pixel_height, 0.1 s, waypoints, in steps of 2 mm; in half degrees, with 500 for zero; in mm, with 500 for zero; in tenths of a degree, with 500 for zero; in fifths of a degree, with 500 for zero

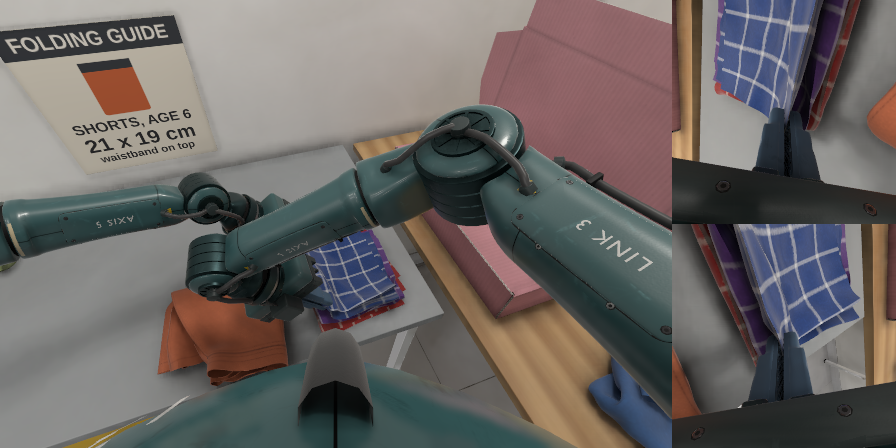R -23 485 266, 59 78 20, 74 -62 24, 3. L -69 485 382, 58 79 20, -74 62 -25, 3. Base. Head 0 48. Camera 1316, 0 74 67, 100 0 0

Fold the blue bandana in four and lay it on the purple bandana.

R321300415500500500501 L298245414500500502501 B500500500
